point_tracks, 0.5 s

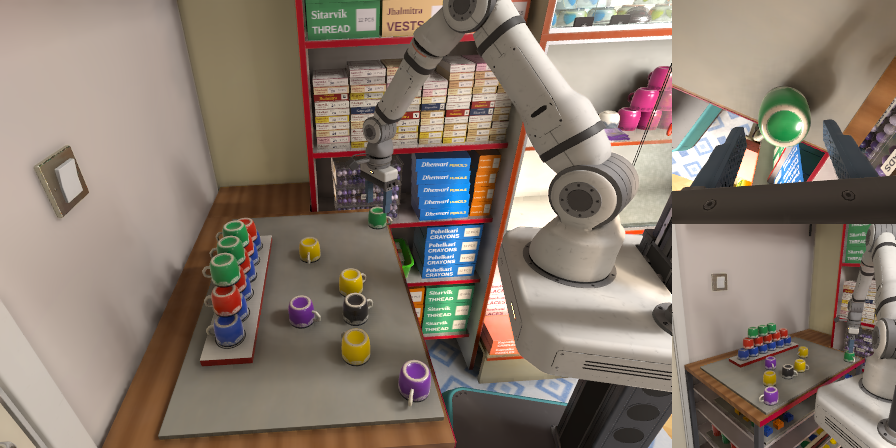R 122 -60 1144, 4 85 53, -55 -42 72, 68. Base. Camera 1441, -4 -85 -53
0: (377.7, 164.2, 1.081)
1: (386.6, 208.2, 1.113)
2: (367.7, 196.7, 1.175)
base: (0.000, 0.000, 0.000)

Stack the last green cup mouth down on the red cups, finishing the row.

0: (377.4, 174.6, 1.097)
1: (386.1, 217.7, 1.129)
2: (367.6, 205.8, 1.192)
